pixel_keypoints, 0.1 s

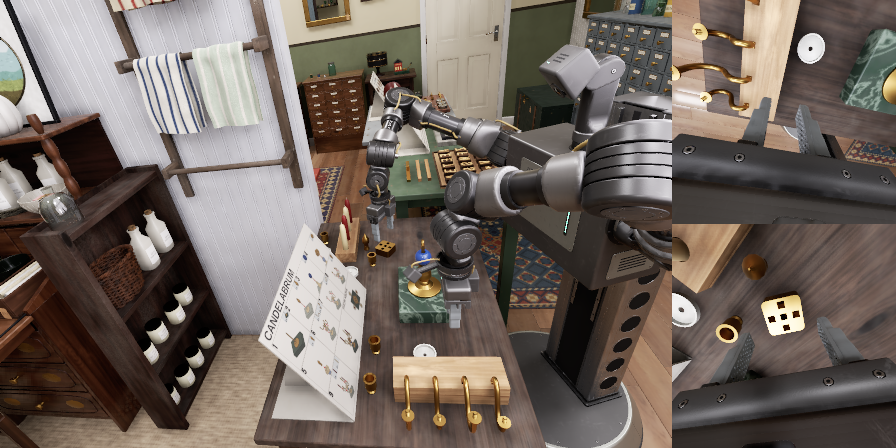R 166 26 1260, 15 85 51, 62 -49 62, 76. L 248 193 766, 15 85 51, 13 -53 84, 31. Base. Camera 780, -15 -85 -51

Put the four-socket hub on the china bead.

R543468503 L616568501614621501617648500 B500500500
